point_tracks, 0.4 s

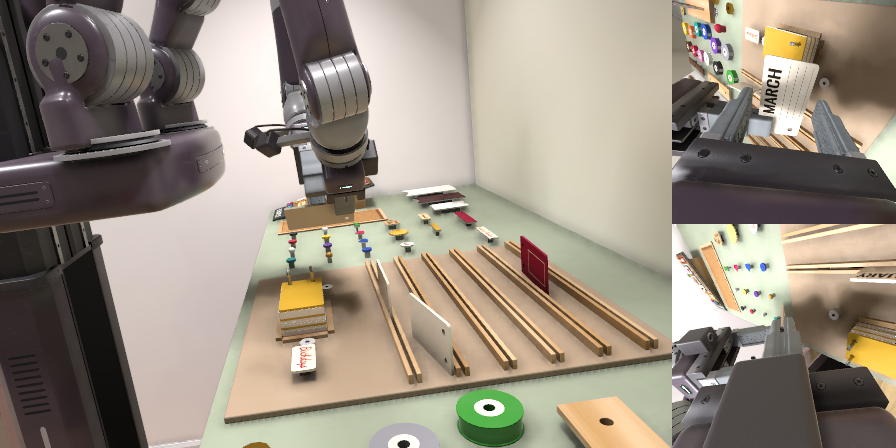R 11 -29 749, 5 52 85, 13 84 -52, 2. L -28 -30 777, 13 84 -52, 5 52 85, 70. Base. Camera 292, -12 -96 -23
0: (338.9, 148.9, 0.647)
1: (341.8, 196.3, 0.755)
2: (343.9, 209.1, 0.743)
10: (307.6, 141.5, 0.839)
11: (318.3, 218.9, 0.815)
12: (313.7, 185.3, 0.738)
base: (0.000, 0.000, 0.000)

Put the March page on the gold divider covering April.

0: (338.7, 148.8, 0.647)
1: (341.7, 196.8, 0.754)
2: (343.7, 208.5, 0.744)
10: (308.8, 146.4, 0.833)
11: (319.7, 224.5, 0.809)
12: (315.1, 191.2, 0.732)
